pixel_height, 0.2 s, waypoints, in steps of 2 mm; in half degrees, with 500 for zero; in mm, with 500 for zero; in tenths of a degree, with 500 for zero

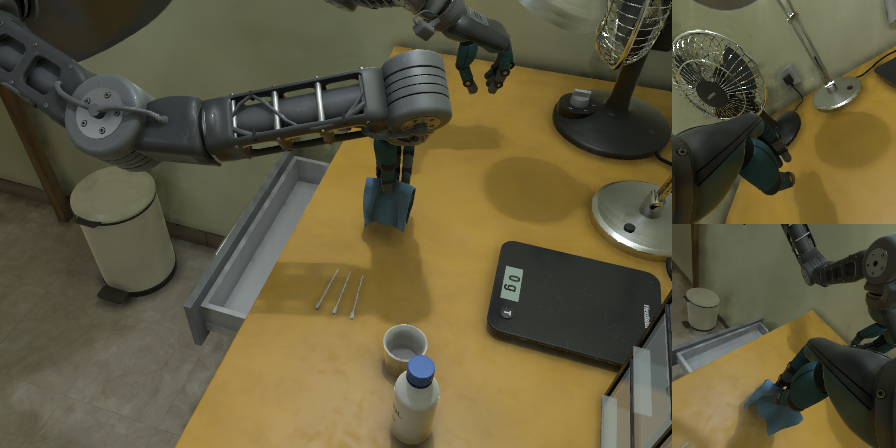R 72 561 646, 0 100 -8, 2 8 100, 0, tips 15 38 125, 22 52 126, 3 51 125, -12 47 122. L 241 534 852, 14 99 7, -99 14 -3, 15, tips 15 -32 124, 21 -62 125, 4 -62 125, -12 -62 122. Base. Camera 1561, 0 71 70, 100 0 0

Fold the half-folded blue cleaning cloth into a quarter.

R386179501499500501500t502515495i499491497m500496498r500500500 L482084514500500500501t500500500i500500500m500500500r500500500 B500500500
